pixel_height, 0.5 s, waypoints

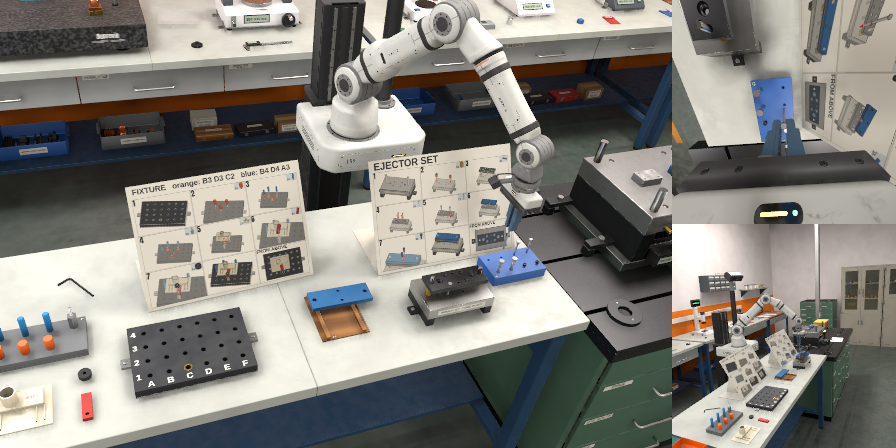R 539 1003 1287, 0 100 0, -34 0 94, 8. Base. Camera 1150, 5 63 78, 100 -8 0

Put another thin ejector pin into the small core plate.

R465237192500500500492 B500500500
